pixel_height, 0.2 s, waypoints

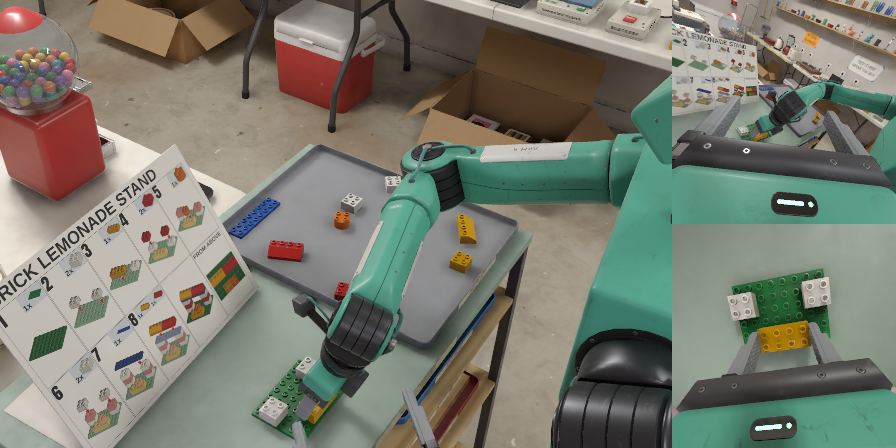R -22 992 757, -29 94 18, 55 1 84, 62. L 25 701 505, -21 7 98, 95 -21 22, 110. Camera 1029, 0 65 76, 100 -1 0

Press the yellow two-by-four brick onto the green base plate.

R316395035500500500490 L354418328500500500500
